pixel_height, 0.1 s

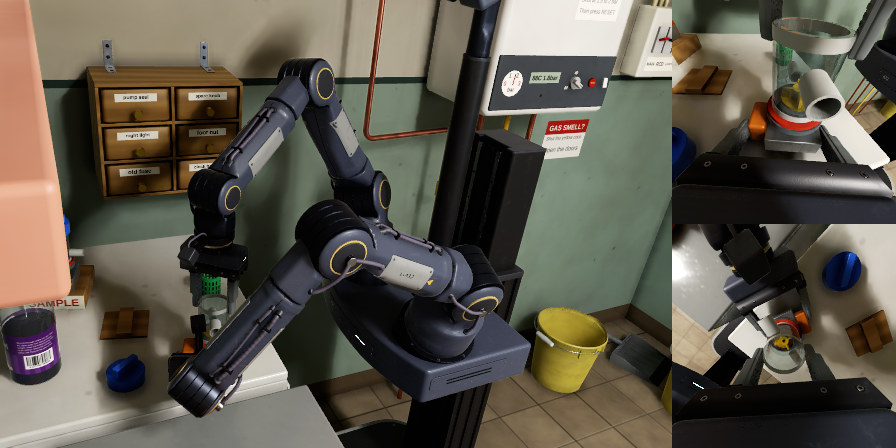R -163 634 906, 0 100 0, -97 0 23, 56. L -172 746 887, -11 47 88, 99 0 12, 93. Base. Camera 765, 4 44 89, 100 -10 0

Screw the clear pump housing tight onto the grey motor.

R213302129500502500490 L206356019499500500490 B500500500
